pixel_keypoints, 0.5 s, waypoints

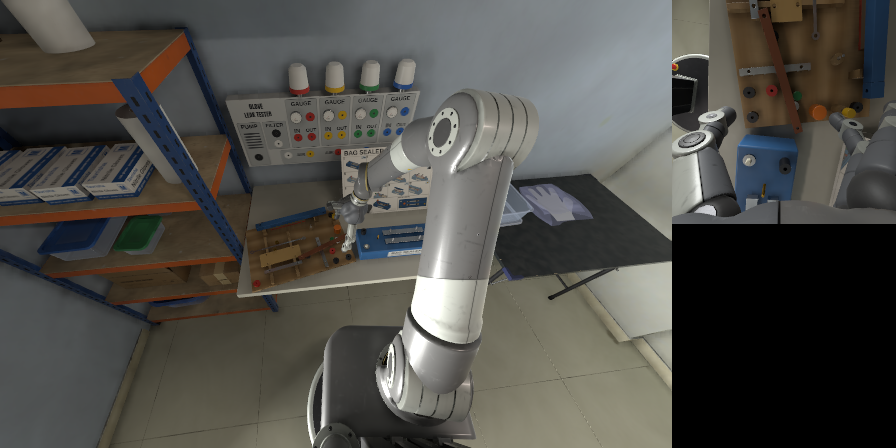R 20 25 895, -31 60 74, -19 -80 57, 130, tips 0 -78 176, 30 125 157, 0 75 178, -30 125 157. Base. Camera 1683, 0 -61 -79

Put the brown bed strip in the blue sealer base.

R509482506505529519497494495t500513500i500500500m500476500r500500500 B500500500
